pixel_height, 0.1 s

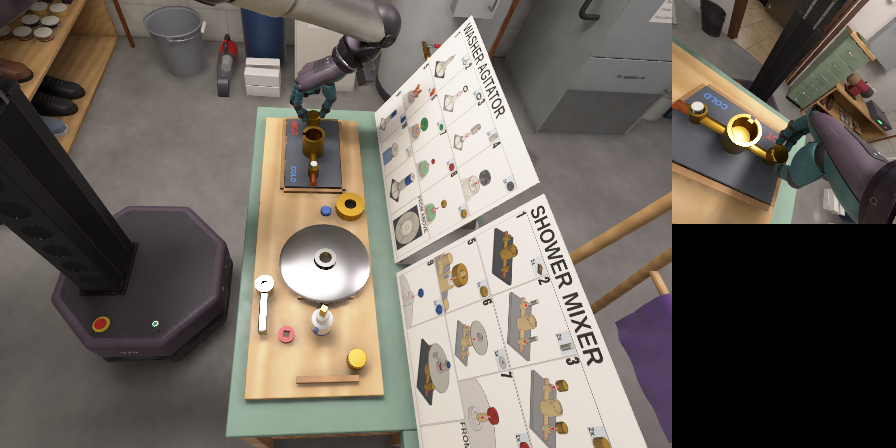R 1 601 668, -1 100 0, -100 -1 -2, 22, tips 10 27 124, 24 65 125, 6 63 125, -10 43 56, -22 42 51. Base. Camera 668, 7 84 53, 100 -9 0

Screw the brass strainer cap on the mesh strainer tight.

R312114067500503499484t518527491i498489497m499490496r500500500l500500500 B500500500
